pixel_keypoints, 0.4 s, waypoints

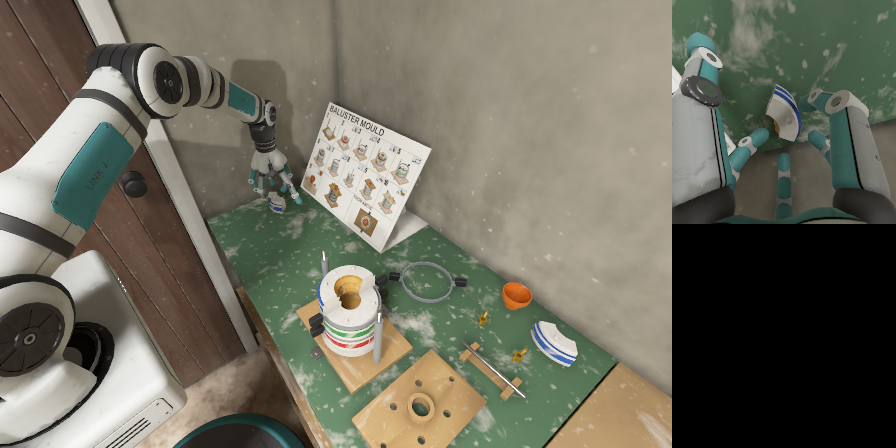R -196 -105 1021, 3 77 64, -79 -37 49, 119, tips 0 -108 137, 39 -13 146, 24 33 147, -31 44 147, -27 -9 147. Base. Camera 645, -6 -75 -66

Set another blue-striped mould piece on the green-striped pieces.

R434414527453473528426453522t500501500i500500500m500500500r500500500l499500500 B500500500
